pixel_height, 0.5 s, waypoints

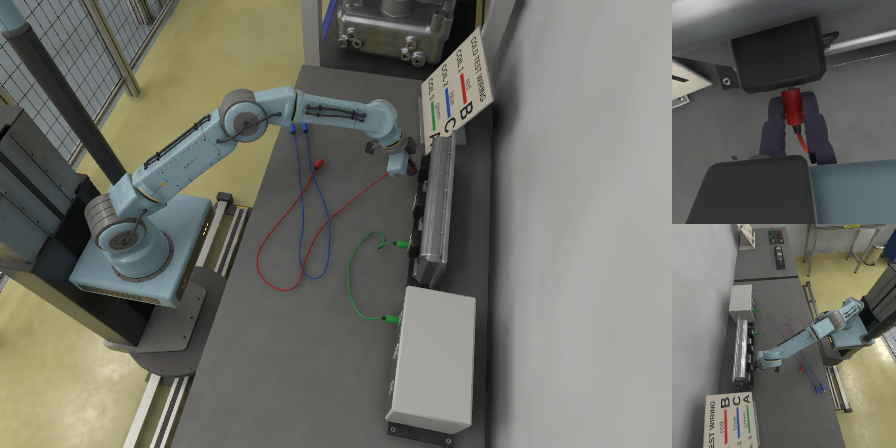R 209 977 766, 54 84 -11, -20 1 -98, 15. Base. Camera 1061, 0 86 51, 100 0 0

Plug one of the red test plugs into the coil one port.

R414166083500500499485 B500500500
